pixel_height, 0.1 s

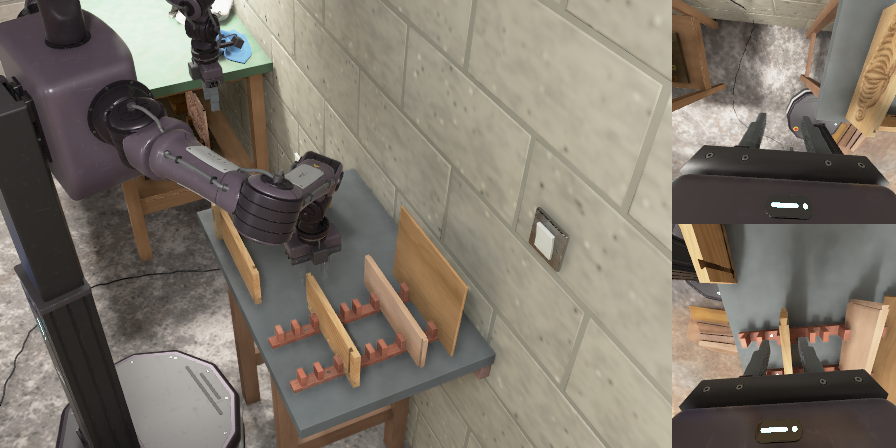R -45 1149 1104, 0 100 -1, 91 1 41, 40. L -318 1046 1633, 0 100 0, 41 0 -91, 50. Base. Camera 1286, 0 67 74, 100 0 0

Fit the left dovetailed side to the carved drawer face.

R315287104500500499500 L211099240 B500500500
